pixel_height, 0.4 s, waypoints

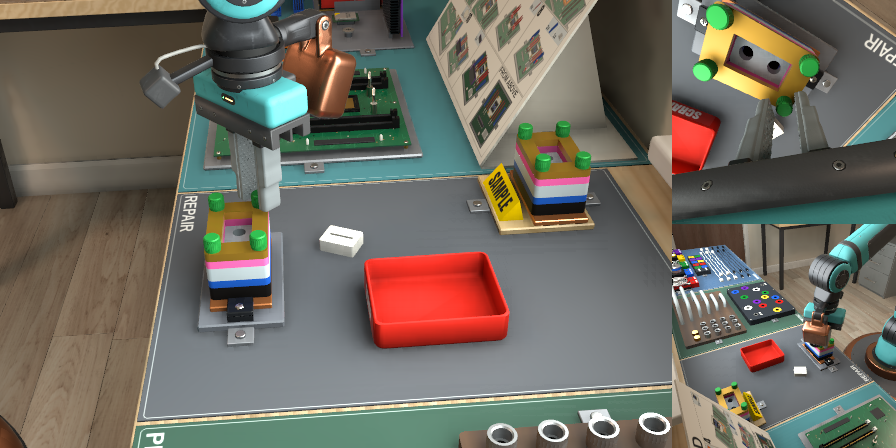R -89 423 712, 0 100 0, -70 0 71, 22. Camera 506, -2 55 84, 100 3 0

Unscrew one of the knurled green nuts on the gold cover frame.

R257190082500618500500
